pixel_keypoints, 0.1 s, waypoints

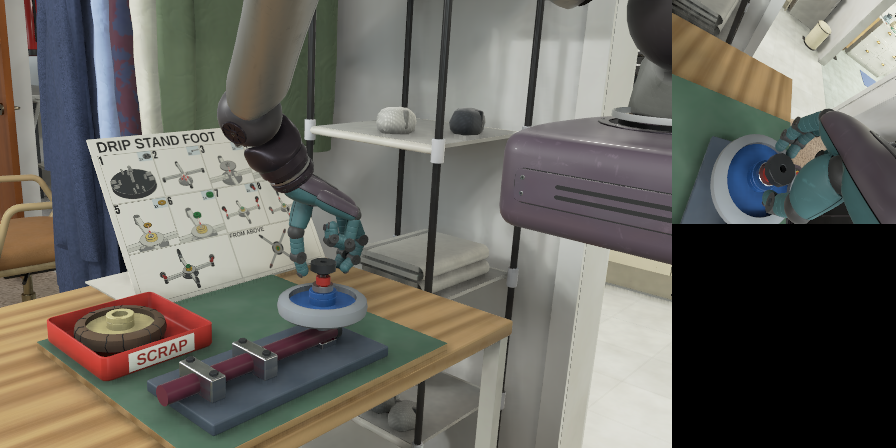R -18 54 940, -4 96 27, 87 -10 48, 45, tips 15 17 125, 24 76 125, 6 77 125, -10 41 61, -22 40 55. Camera 447, 3 -96 -26

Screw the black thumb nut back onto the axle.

R489427500480566486493546513t500500500i500500500m500501500r500498503l501499505
